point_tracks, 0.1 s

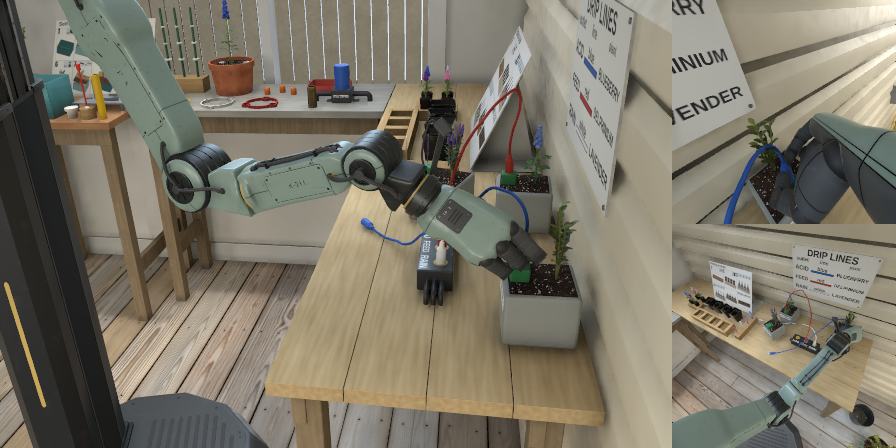R 275 44 928, 72 45 54, 38 39 -84, 1, tips 23 41 128, 25 69 130, 8 53 77, -14 50 68. Base. Camera 1385, -5 -90 -43
0: (475.8, 216.2, 0.864)
1: (520.9, 250.6, 0.937)
2: (530.1, 256.8, 0.919)
3: (0.023, 0.041, 0.128)
4: (0.025, 0.069, 0.130)
5: (0.008, 0.053, 0.077)
6: (-0.014, 0.050, 0.068)
base: (0.000, 0.000, 0.000)

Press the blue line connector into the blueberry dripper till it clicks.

0: (472.5, 219.0, 0.869)
1: (519.7, 254.4, 0.938)
2: (527.8, 260.6, 0.921)
3: (0.025, 0.062, 0.116)
4: (0.028, 0.049, 0.118)
5: (0.008, 0.054, 0.076)
6: (-0.014, 0.051, 0.068)
